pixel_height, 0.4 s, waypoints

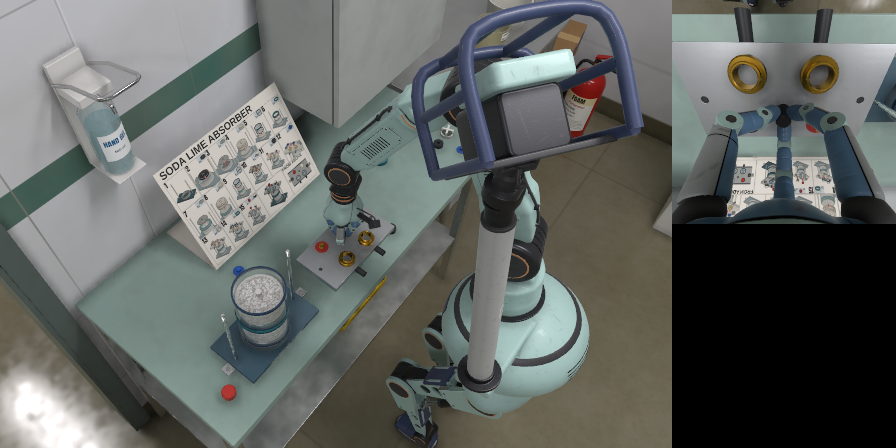R 20 1164 831, -1 100 0, -93 -1 -37, 11, tips 0 -13 145, 11 6 146, -12 7 146. Base. Camera 1283, 0 80 60, 100 0 0

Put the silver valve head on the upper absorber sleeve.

R340240237497500496522t500529480i464480466m536477465 B500500500
